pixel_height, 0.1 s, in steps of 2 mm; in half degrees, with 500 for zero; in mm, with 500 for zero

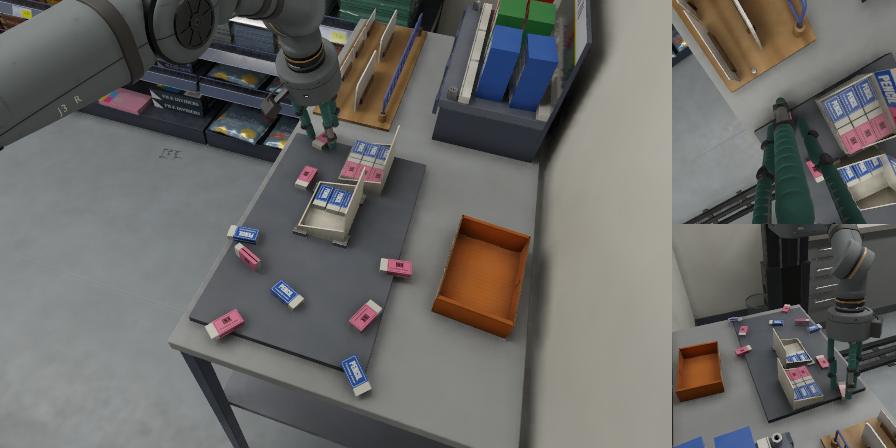R 2 595 707, 17 95 24, 98 -15 -12, 44. Camera 1483, 3 78 62, 100 -4 0

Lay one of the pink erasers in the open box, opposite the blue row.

R324131444500500500483
